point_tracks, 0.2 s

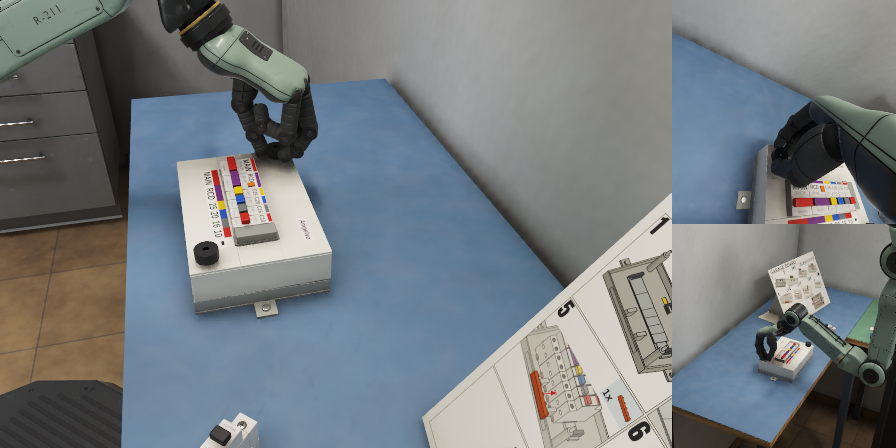R -82 -106 741, -3 79 61, 99 10 -8, 15, tips 19 38 148, 31 73 150, 10 71 149, -13 49 74. Base. Camera 451, 3 -79 -61
0: (270.6, 58.1, 0.667)
1: (261.7, 143.5, 0.742)
2: (287.0, 145.8, 0.739)
3: (0.019, 0.038, 0.148)
4: (0.031, 0.073, 0.150)
5: (0.010, 0.071, 0.149)
6: (-0.013, 0.049, 0.074)
base: (0.000, 0.000, 0.000)

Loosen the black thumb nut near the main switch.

0: (271.5, 58.8, 0.669)
1: (267.8, 144.5, 0.743)
2: (282.4, 145.8, 0.742)
3: (0.026, 0.087, 0.123)
4: (0.027, 0.048, 0.139)
5: (0.007, 0.049, 0.138)
6: (-0.013, 0.050, 0.071)
